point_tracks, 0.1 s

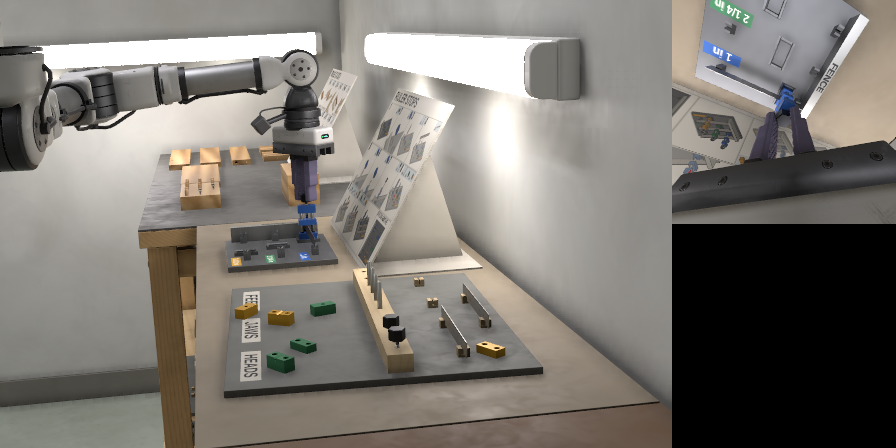R -55 -55 1731, 5 98 21, -72 -11 68, 17. Base. Camera 404, -5 -98 -21
0: (301.0, 126.2, 1.706)
1: (311.9, 193.6, 1.718)
2: (297.4, 191.8, 1.743)
base: (0.000, 0.000, 0.000)

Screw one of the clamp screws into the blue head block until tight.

0: (301.1, 126.1, 1.706)
1: (313.0, 193.6, 1.716)
2: (296.5, 191.6, 1.745)
